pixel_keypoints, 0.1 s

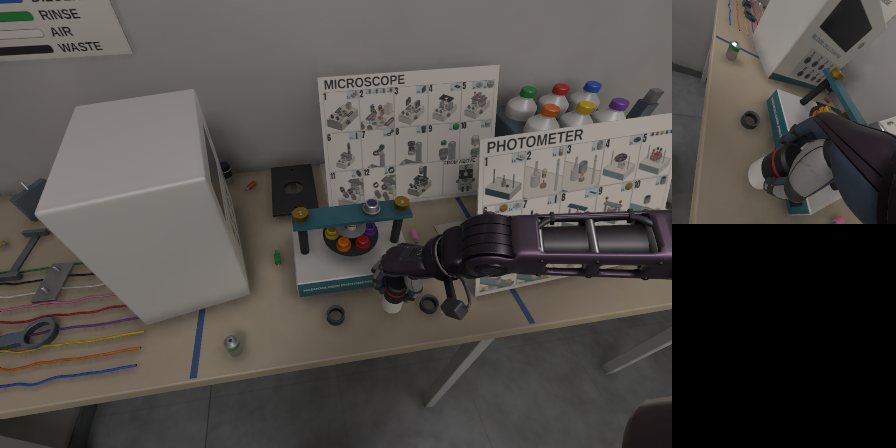R 99 115 548, 0 67 74, -85 -39 35, 29, tips 13 17 104, 20 58 105, 5 59 105, -8 35 48, -18 35 43. Base. Head -12 48. Camera 566, 0 -67 -74

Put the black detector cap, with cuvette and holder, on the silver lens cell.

R571490423569573440549559433t501518496i499492498m500490497r500501499l500500500 B500500500
